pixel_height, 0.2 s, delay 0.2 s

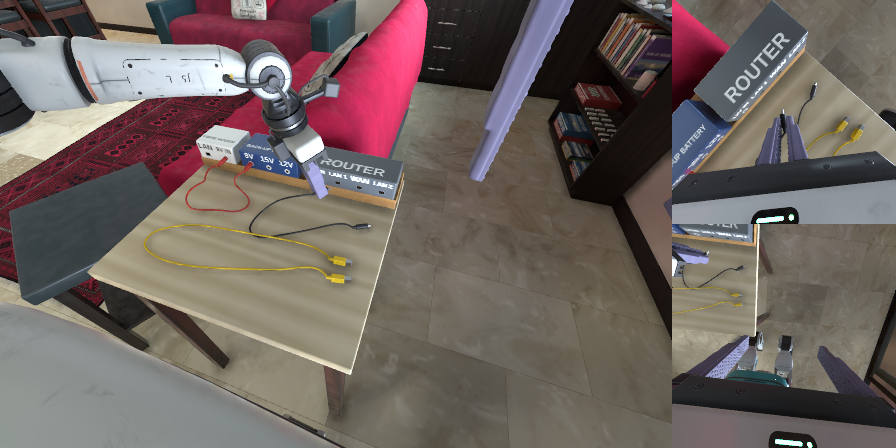R 184 136 164, 0 100 0, 93 0 -37, 128. L -36 393 451, 24 96 14, 52 0 -85, 10. Base. Camera 482, 0 75 66, 100 0 0

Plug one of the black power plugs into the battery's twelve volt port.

R577180347500500500500 L288186089501453500490 B500500500
